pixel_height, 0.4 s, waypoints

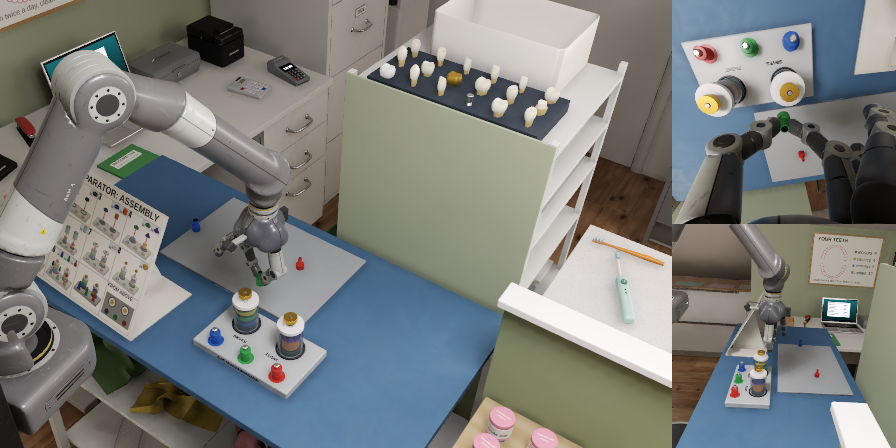R -115 1111 1193, -5 100 4, -70 -6 71, 5, tips 0 -15 176, 30 108 169, 0 13 177, -30 109 169. Base. Camera 1274, 3 63 78, 100 -4 0

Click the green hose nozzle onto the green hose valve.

R247304154503483503495t500515493i500496503m500477489r500496502 B500500500
